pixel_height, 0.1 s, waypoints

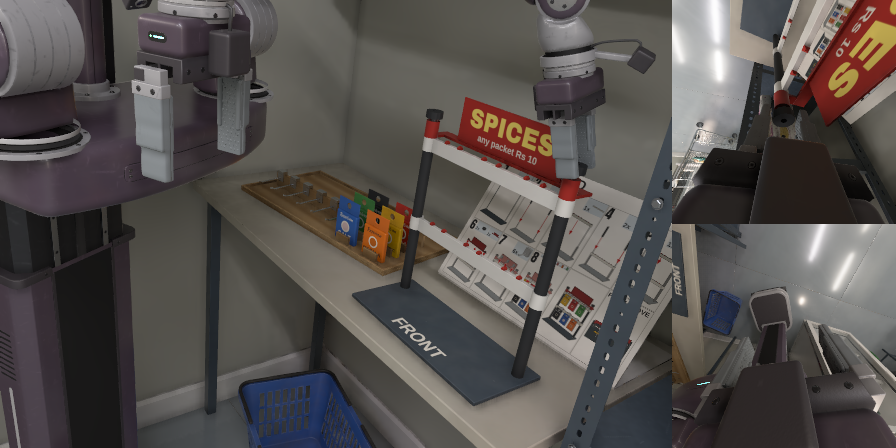R -112 182 541, 1 100 0, -47 1 -88, 94. L 355 230 787, 29 95 -10, 71 -14 69, 38. Base. Camera 601, 4 41 91, 99 -10 0

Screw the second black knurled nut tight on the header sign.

R196151418500500501500 L575163370500501500463 B500500500
